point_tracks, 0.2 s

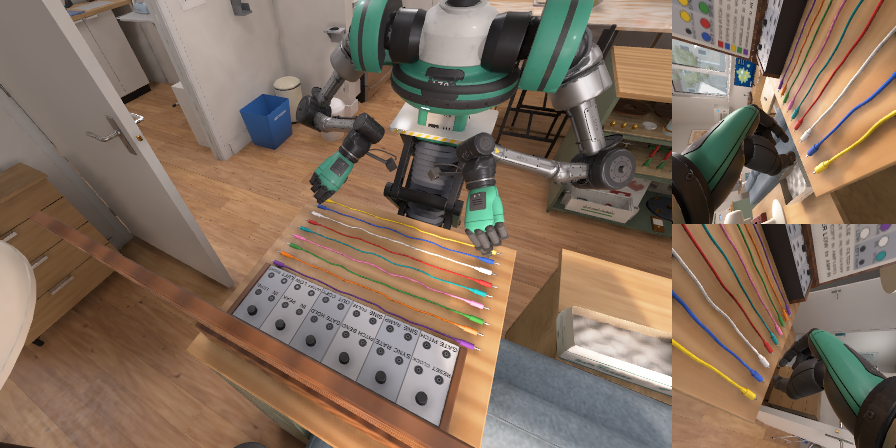R -36 -77 853, -41 40 82, -47 67 -57, 7, tips 15 31 124, 16 62 125, 6 44 74, -10 40 66, -22 39 60. L 347 50 690, 55 73 41, 47 -67 57, 8, tips 15 -31 124, 15 -63 126, 6 -44 74, -10 -40 66, -21 -39 59. Base. Camera 635, -8 -67 -73
0: (340.2, 172.4, 0.755)
1: (324.3, 192.4, 0.861)
2: (319.5, 198.5, 0.845)
3: (0.015, 0.031, 0.124)
4: (0.016, 0.062, 0.125)
5: (0.006, 0.044, 0.074)
6: (-0.010, 0.040, 0.066)
7: (-0.022, 0.039, 0.060)
10: (468.7, 205.3, 0.641)
11: (489.4, 240.9, 0.698)
12: (487.1, 249.6, 0.682)
13: (0.015, -0.031, 0.124)
14: (0.015, -0.063, 0.126)
15: (0.006, -0.044, 0.074)
16: (-0.010, -0.040, 0.066)
17: (-0.021, -0.039, 0.059)
base: (0.000, 0.000, 0.000)

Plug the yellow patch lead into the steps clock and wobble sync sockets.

0: (340.1, 172.6, 0.754)
1: (324.2, 192.4, 0.860)
2: (319.4, 198.5, 0.845)
3: (0.015, 0.031, 0.125)
4: (0.015, 0.063, 0.126)
6: (-0.010, 0.040, 0.065)
7: (-0.021, 0.039, 0.059)
10: (468.6, 205.6, 0.640)
11: (489.3, 241.1, 0.697)
12: (487.0, 249.8, 0.681)
13: (0.015, -0.031, 0.125)
14: (0.016, -0.063, 0.126)
17: (-0.021, -0.039, 0.060)
